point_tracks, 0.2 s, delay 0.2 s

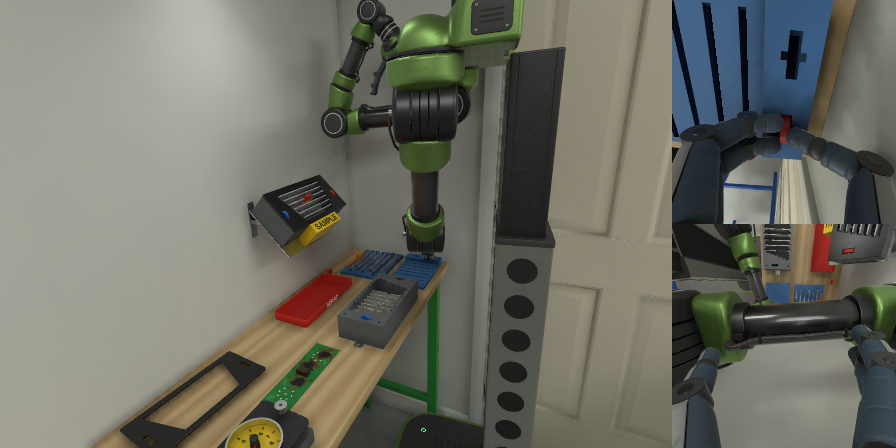R 190 -428 1146, 8 95 30, -92 -5 40, 126, tips 0 -75 146, 12 74 147, -12 74 147. L 377 136 1434, 8 95 30, 50 -30 81, 2, tips 0 10 128, 12 -9 131, -12 -9 130. Base. Camera 1471, -7 -95 -31
0: (394.3, 45.4, 1.109)
1: (418.6, 85.0, 1.116)
2: (373.1, 89.3, 1.175)
3: (0.000, -0.075, 0.146)
4: (0.012, 0.074, 0.147)
5: (-0.012, 0.074, 0.147)
10: (430.4, 228.6, 1.398)
11: (431.2, 256.3, 1.443)
12: (429.5, 258.4, 1.425)
13: (0.000, 0.010, 0.128)
14: (0.012, -0.009, 0.131)
15: (-0.012, -0.009, 0.130)
base: (0.000, 0.000, 0.000)

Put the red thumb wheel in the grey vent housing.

0: (394.3, 45.5, 1.110)
1: (418.6, 85.0, 1.117)
2: (373.2, 89.4, 1.175)
10: (429.3, 221.9, 1.377)
11: (429.9, 250.3, 1.422)
12: (428.5, 252.2, 1.405)
13: (0.000, 0.005, 0.125)
14: (0.012, -0.003, 0.128)
15: (-0.012, -0.005, 0.128)
